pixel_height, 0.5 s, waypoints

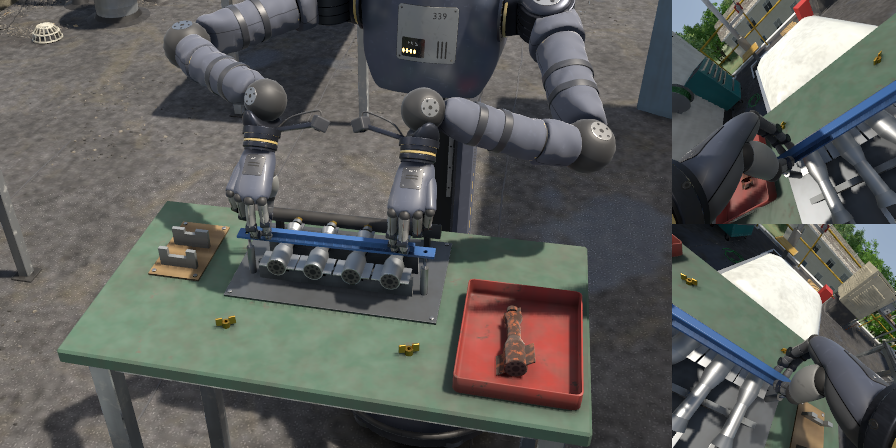R -152 798 1120, 0 100 -1, -23 -1 -97, 7, tips 15 35 125, 24 57 125, 6 57 125, -10 41 57, -22 41 51. L 82 795 1064, 0 100 -1, 24 1 97, 7, tips 14 -35 124, 24 -57 126, 6 -57 125, -10 -43 56, -22 -42 51. Base. Camera 908, -2 58 82, 100 3 0

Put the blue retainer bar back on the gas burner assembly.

R265227105500500500493t502518493i498491497m500492496r500501499l500500499 L401241108500500500493t500482493i498511496m500504498r500501501l500500500 B500500500
